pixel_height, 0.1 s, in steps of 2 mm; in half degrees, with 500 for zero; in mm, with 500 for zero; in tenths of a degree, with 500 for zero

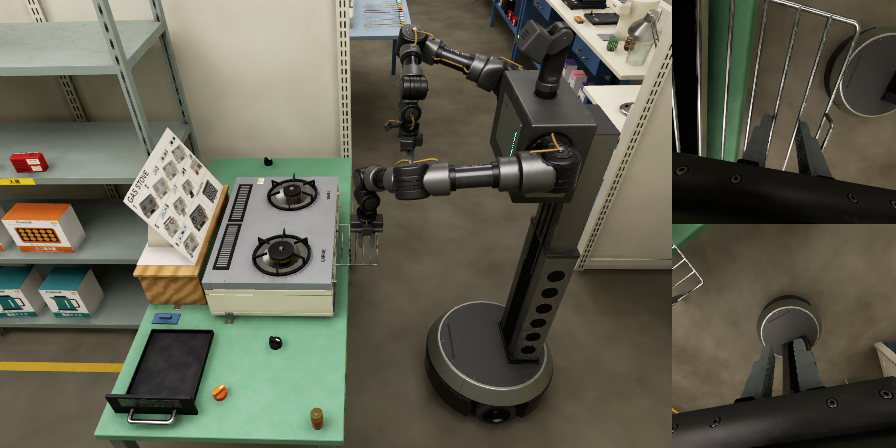R 238 1003 1501, 8 100 -4, 31 1 95, 23. L 67 1194 1275, 0 100 0, 100 0 -4, 28. Base. Camera 2120, -2 65 76, 100 4 0

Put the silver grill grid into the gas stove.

R409161558 L358243463500500501472 B500500500
